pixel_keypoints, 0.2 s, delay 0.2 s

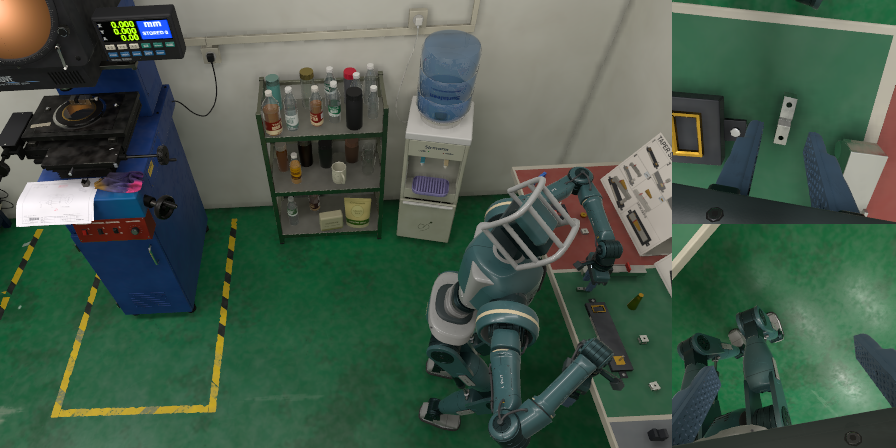R 675 462 1462, 3 63 78, -45 70 -55, 110. L 924 217 1860, 3 63 77, 10 -77 63, 34. Base. Camera 1654, -3 -64 -77

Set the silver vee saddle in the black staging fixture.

R746712500 L757567515745588513747602516 B500500500
